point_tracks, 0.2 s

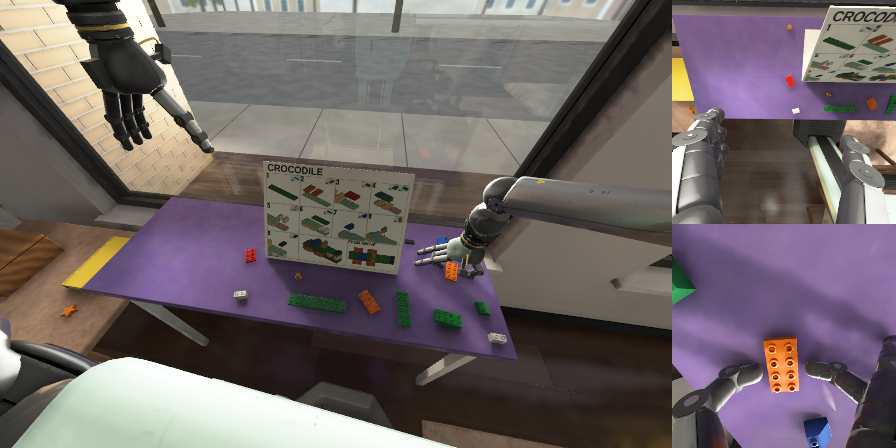R 356 147 694, 0 68 73, -91 -30 28, 43, tips 0 -31 129, 23 103 129, 0 30 130, -23 103 129. L -310 -155 417, 0 68 73, 98 16 -15, 126, tips 0 76 145, 23 -74 147, 0 -74 147, -23 -74 147. Base. Camera 610, 0 -68 -73
0: (466.4, 247.0, 0.606)
1: (460.7, 274.0, 0.685)
2: (439.2, 266.6, 0.703)
3: (0.000, -0.031, 0.129)
4: (0.023, 0.103, 0.129)
5: (0.000, 0.030, 0.130)
6: (-0.023, 0.103, 0.129)
10: (123.2, 61.5, 0.329)
11: (203.0, 143.6, 0.406)
12: (134.8, 135.6, 0.427)
13: (0.000, 0.076, 0.145)
14: (0.023, -0.074, 0.147)
15: (0.000, -0.074, 0.147)
16: (-0.023, -0.074, 0.147)
base: (0.000, 0.000, 0.000)

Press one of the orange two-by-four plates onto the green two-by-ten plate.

0: (466.2, 247.4, 0.607)
1: (460.5, 274.3, 0.686)
2: (439.0, 266.9, 0.704)
3: (0.000, -0.032, 0.129)
4: (0.023, 0.103, 0.130)
6: (-0.023, 0.103, 0.130)
10: (123.3, 61.5, 0.329)
11: (203.1, 143.6, 0.406)
12: (134.9, 135.6, 0.427)
